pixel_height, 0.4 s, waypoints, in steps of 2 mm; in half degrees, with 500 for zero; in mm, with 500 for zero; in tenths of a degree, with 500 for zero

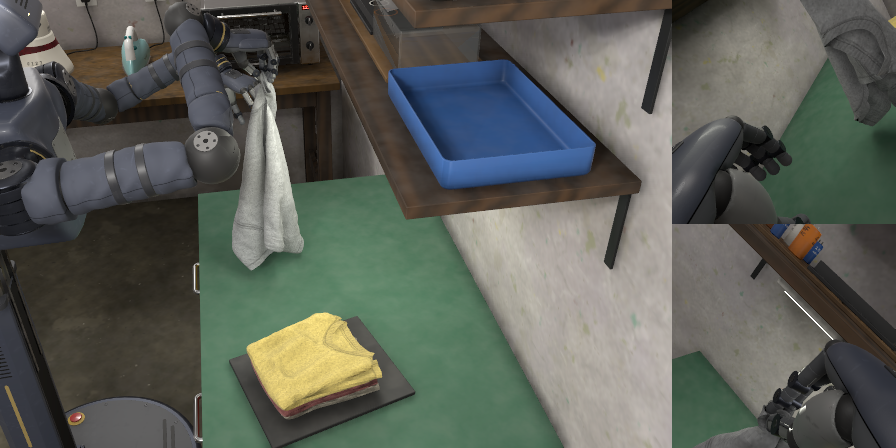R -164 571 1408, 29 94 18, 79 -34 51, 0, tips 15 37 125, 21 49 125, 7 49 126, -13 47 122, -28 49 109. L -243 804 1679, 27 94 -21, -74 35 58, 47, tips 15 -15 124, 21 -78 125, 4 -77 125, -13 -78 122, -27 -80 109. Base. Camera 1856, -1 56 83, 100 2 0

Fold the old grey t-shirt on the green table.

R257058663498513502500t504533484i498482491m498490494r500499500l500500500 L249121523494518493499t500500499l500499500 B500500500
